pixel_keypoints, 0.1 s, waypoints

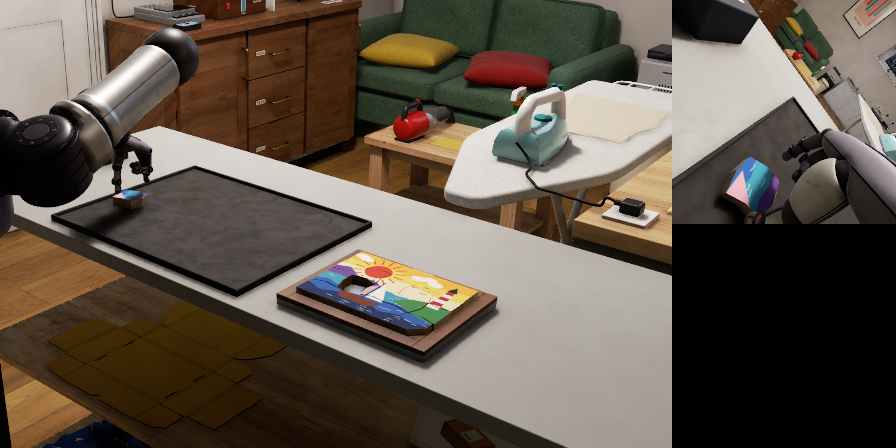R -399 -82 1767, -3 92 39, 54 -32 78, 44, tips 13 1 104, 12 78 105, 6 37 62, -9 34 55. Base. Camera 1522, 3 -92 -39

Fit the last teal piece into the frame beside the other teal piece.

R293352502283448501309432503t499500500i500501500m500500499r500500499 B500500500
